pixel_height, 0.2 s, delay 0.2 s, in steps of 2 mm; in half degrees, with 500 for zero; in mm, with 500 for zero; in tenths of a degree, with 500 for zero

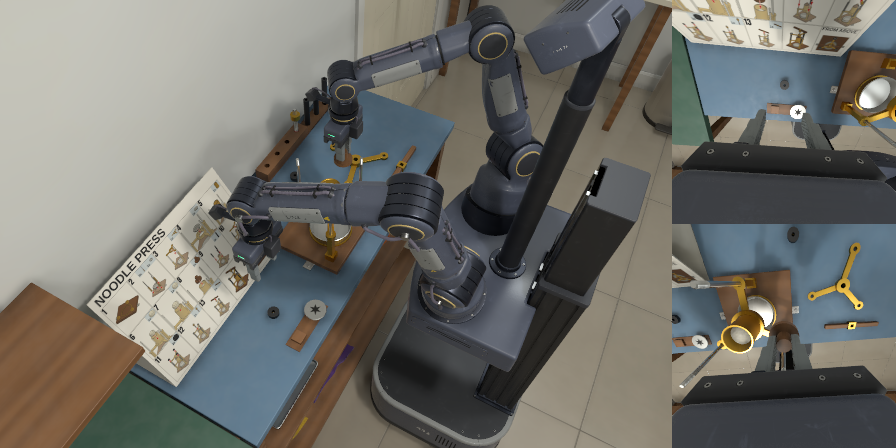R 12 1036 978, 0 100 0, 48 0 88, 20. L -163 1042 653, 0 100 0, 49 0 87, 51. Base. Camera 2077, -1 81 59, 100 1 0

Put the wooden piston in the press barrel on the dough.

R330171524500500500480 L262264517 B500500500
